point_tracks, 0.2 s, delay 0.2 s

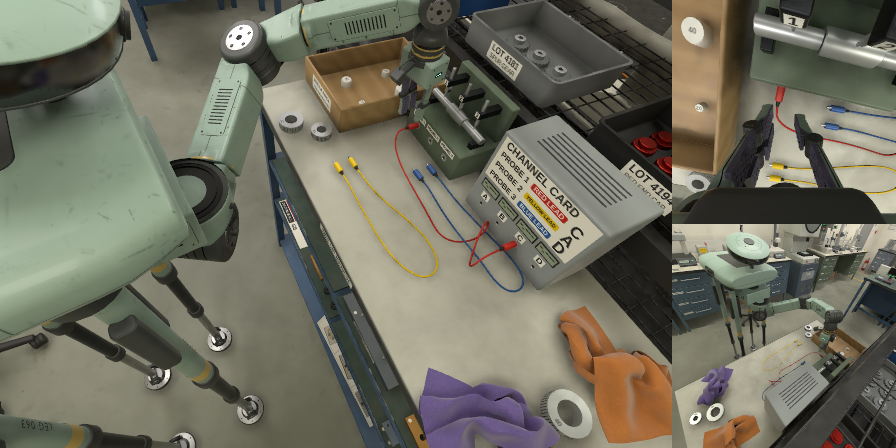R 180 -268 834, 1 48 88, 60 70 -39, 27. Base. Camera 651, 6 -55 -84
0: (422.8, 63.1, 0.729)
1: (405.5, 102.5, 0.843)
2: (419.3, 113.9, 0.825)
base: (0.000, 0.000, 0.000)

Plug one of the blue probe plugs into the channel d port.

0: (439.1, 78.4, 0.688)
1: (412.1, 119.6, 0.797)
2: (432.8, 124.3, 0.794)
